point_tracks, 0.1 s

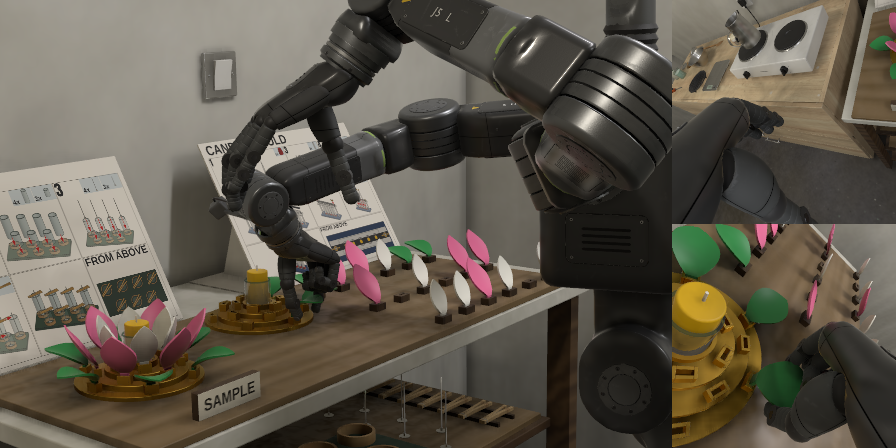R -45 130 1734, 6 98 21, 63 -20 75, 15, tips 15 27 123, 16 68 125, 7 44 65, -10 42 58, -22 41 52. L -43 -30 1149, 2 98 19, 100 -3 4, 96, tips 15 12 123, 21 -106 124, 4 -106 125, -13 -107 122, -28 -104 102. Base. Camera 504, -3 -98 -19
0: (300.5, 231.6, 1.710)
1: (298.4, 310.0, 1.721)
2: (313.0, 304.3, 1.747)
3: (0.015, 0.027, 0.123)
4: (0.016, 0.068, 0.125)
5: (0.007, 0.044, 0.065)
6: (-0.010, 0.042, 0.058)
7: (-0.022, 0.041, 0.052)
10: (288.9, 75.8, 1.126)
11: (349.1, 191.8, 1.151)
12: (235.9, 195.3, 1.146)
13: (0.015, 0.012, 0.123)
14: (0.021, -0.106, 0.124)
15: (0.004, -0.106, 0.125)
16: (-0.013, -0.107, 0.122)
17: (-0.028, -0.104, 0.102)
base: (0.000, 0.000, 0.000)

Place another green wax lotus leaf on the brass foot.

0: (300.1, 232.6, 1.710)
1: (301.0, 309.7, 1.728)
2: (309.5, 306.4, 1.743)
3: (0.015, 0.031, 0.123)
4: (0.015, 0.064, 0.124)
6: (-0.010, 0.041, 0.058)
7: (-0.021, 0.041, 0.052)
10: (288.9, 76.0, 1.126)
11: (348.9, 192.1, 1.151)
12: (235.8, 195.4, 1.146)
